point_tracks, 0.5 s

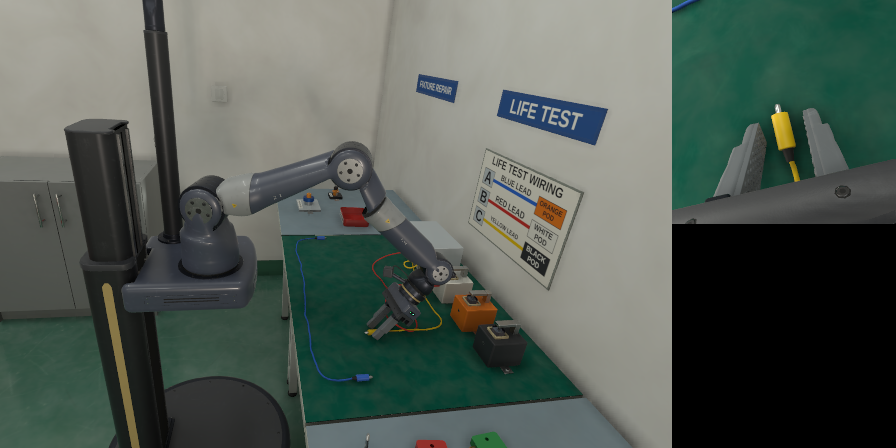R 101 272 1014, -67 72 16, -22 -40 89, 34. Base. Camera 665, 8 -91 -40
0: (406.4, 295.8, 0.995)
1: (377.3, 334.7, 0.990)
2: (370.8, 321.4, 1.038)
base: (0.000, 0.000, 0.000)

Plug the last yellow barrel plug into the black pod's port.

0: (406.6, 295.6, 0.996)
1: (375.5, 330.2, 1.005)
2: (373.0, 325.3, 1.023)
